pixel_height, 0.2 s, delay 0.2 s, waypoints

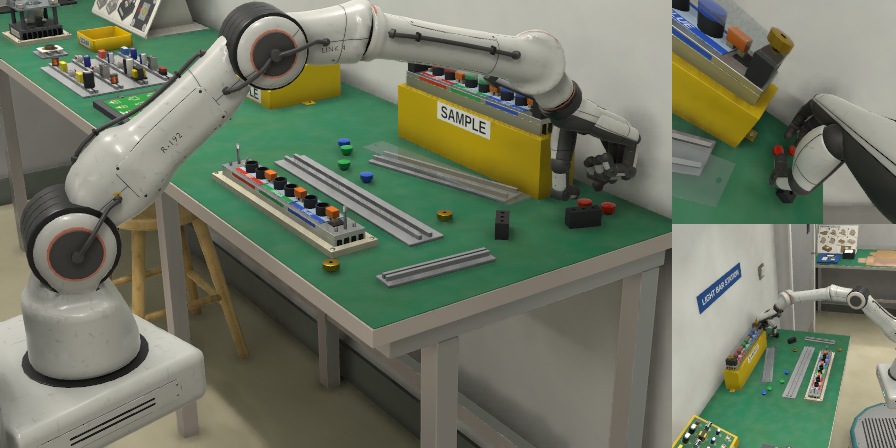R 388 664 1633, 4 100 2, 85 -4 52, 17, tips 25 40 154, 24 94 156, 9 62 105, -14 57 94, -30 55 84. Base. Camera 688, -1 39 92, 100 3 0

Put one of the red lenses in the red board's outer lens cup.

R585206005500500500501t500498500i500500500m500500500r500500500l500500500 B501500500
